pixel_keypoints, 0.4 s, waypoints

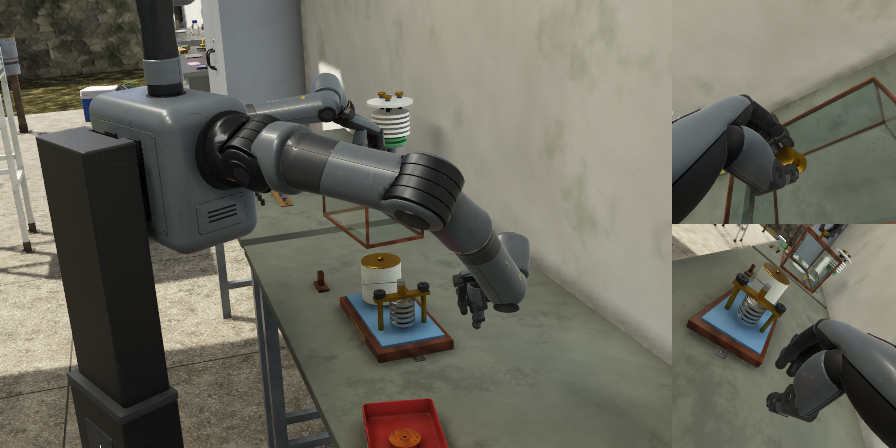R 268 177 1560, 3 88 48, -19 -47 86, 31, tips 17 23 124, 26 71 125, 6 71 124, -13 40 67. L 84 -157 2006, 6 94 34, -82 24 -51, 19, tips 16 -28 123, 25 -64 125, 6 -64 125, -14 -58 121. Base. Camera 837, -6 -94 -34

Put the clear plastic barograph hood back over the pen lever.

R638555499638643501630623498t499500500i500499500m500500500r500500500 L534318450532393453540390449t503476492i499516495m500509497r500501500 B500500500
